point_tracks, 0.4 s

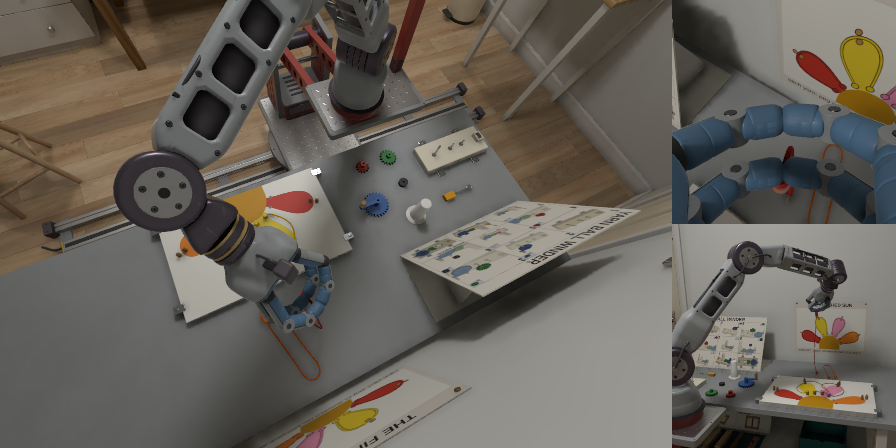R -29 115 438, 59 60 55, -50 80 -34, 0, tips 18 -5 131, 18 5 132, -18 6 132, -18 -7 132. Base. Camera 790, 9 -34 -94
0: (255.0, 257.9, 0.372)
1: (318.7, 295.7, 0.442)
2: (311.6, 307.8, 0.435)
3: (0.018, -0.005, 0.131)
4: (0.018, 0.005, 0.132)
5: (-0.018, 0.006, 0.132)
6: (-0.018, -0.007, 0.132)
base: (0.000, 0.000, 0.000)

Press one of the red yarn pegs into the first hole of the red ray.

0: (238.9, 239.2, 0.345)
1: (312.5, 283.5, 0.409)
2: (304.7, 296.4, 0.402)
3: (0.018, 0.001, 0.127)
4: (0.018, -0.005, 0.125)
5: (-0.018, -0.004, 0.126)
6: (-0.018, 0.003, 0.126)
